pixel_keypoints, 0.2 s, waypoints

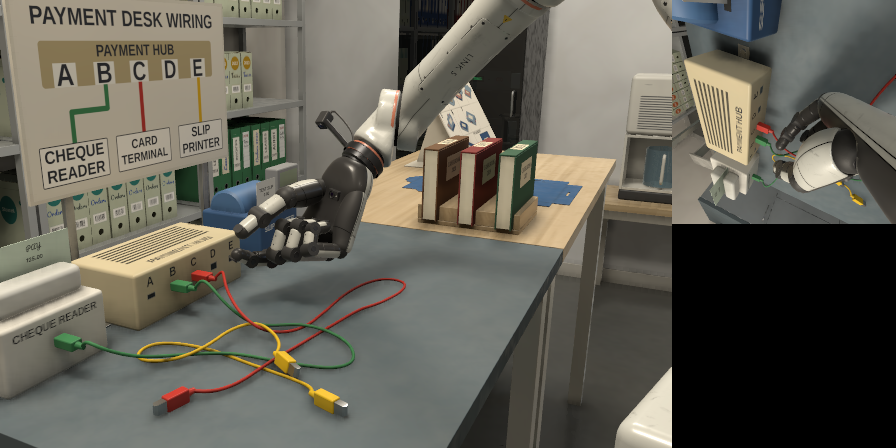R -123 15 897, -78 21 -59, -3 93 37, 1, tips 19 59 175, 29 97 178, 9 64 89, -14 61 80, -30 60 72. Base. Camera 1223, 0 -96 -27

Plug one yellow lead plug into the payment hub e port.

R475493504412510492410531494t500500500i499500500m500500500r500500499l501500500 B500500500
